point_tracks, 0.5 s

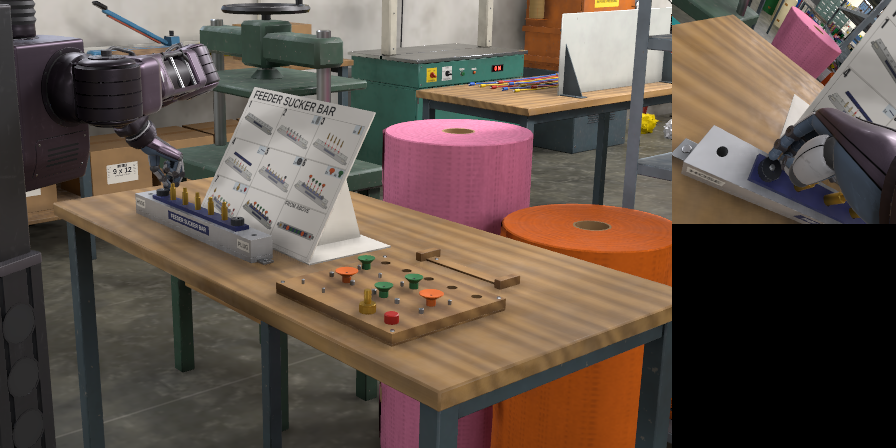R -359 -82 2053, -4 94 34, 87 -14 47, 0, tips 8 44 98, 21 44 104, 6 48 105, -9 36 47, -18 35 42. Base. Camera 550, 0 -96 -27
0: (163.2, 128.7, 2.013)
1: (159.9, 184.7, 2.048)
2: (169.0, 183.6, 2.058)
3: (0.008, 0.044, 0.098)
4: (0.021, 0.044, 0.104)
5: (0.006, 0.048, 0.105)
6: (-0.009, 0.036, 0.047)
7: (-0.018, 0.035, 0.042)
base: (0.000, 0.000, 0.000)

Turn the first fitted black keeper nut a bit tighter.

0: (160.5, 124.5, 2.010)
1: (149.9, 181.6, 2.037)
2: (173.2, 178.9, 2.062)
3: (0.013, 0.017, 0.104)
4: (0.021, 0.061, 0.105)
5: (0.006, 0.061, 0.105)
6: (-0.009, 0.034, 0.055)
7: (-0.018, 0.034, 0.048)
base: (0.000, 0.000, 0.001)
